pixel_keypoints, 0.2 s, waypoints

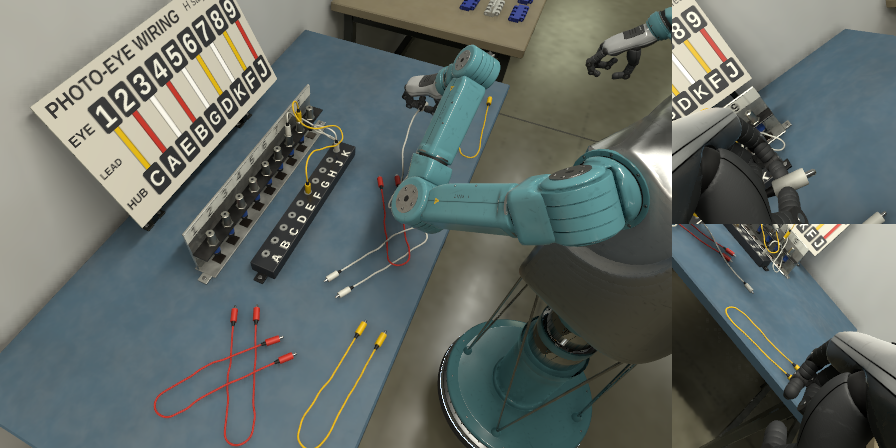R 660 -359 1158, 0 60 80, -97 -20 15, 14, tips 17 26 106, 17 67 108, 6 44 74. L 200 -264 1106, 9 44 89, 87 40 -29, 1, tips 18 -35 106, 19 -57 107, 7 -45 63. Base. Camera 909, 0 -60 -80

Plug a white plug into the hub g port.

R789215500770283501760280500t500500500i500499500m500500499 L576268502572337492566333491t501492496i502509495m500500499 B500500500
